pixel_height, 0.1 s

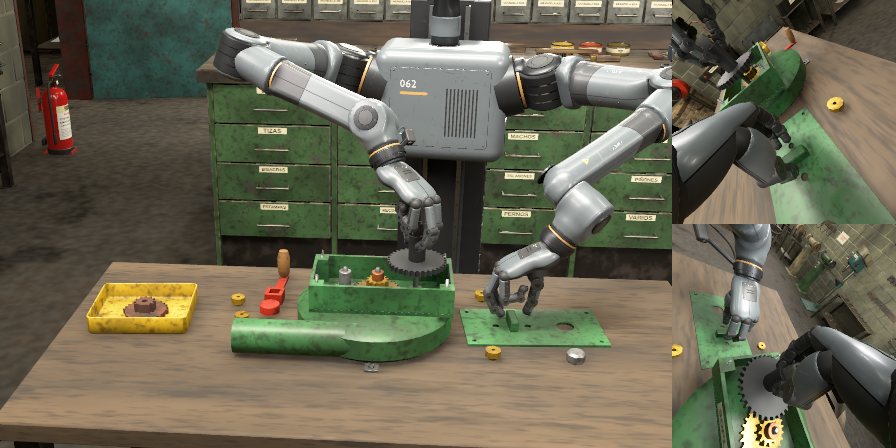R 142 586 1367, 0 100 -6, 64 -4 -77, 19, tips 16 30 123, 25 66 125, 6 65 125, -14 43 57. L 322 719 1365, 0 100 0, 100 0 -2, 32, tips 17 -22 124, 26 -71 125, 6 -71 125, -13 -40 67. Base. Camera 763, 0 38 93, 100 0 0

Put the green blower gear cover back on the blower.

R415248157500500500485t509550469i497470486m500472484r500500500 L512312032500499500501t500500500i500499499m500499499r500500499
